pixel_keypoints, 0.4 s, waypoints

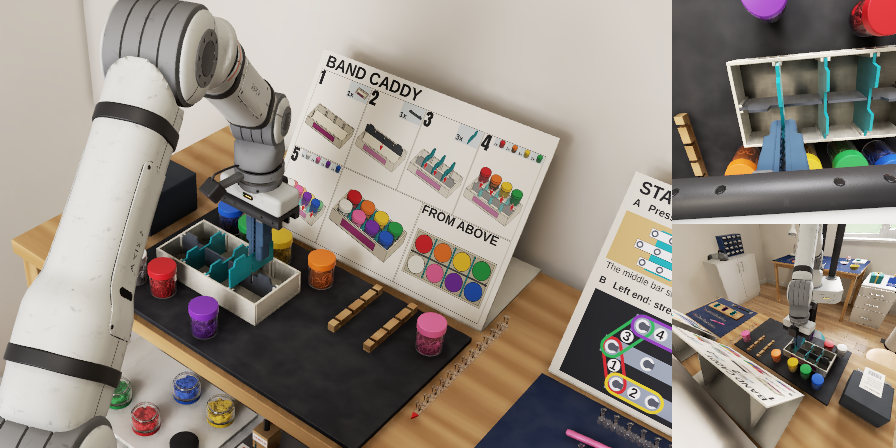R -113 38 1431, -5 81 58, -79 -39 48, 2. Camera 954, 5 -81 -58

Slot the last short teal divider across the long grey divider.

R424438500428543500419536499
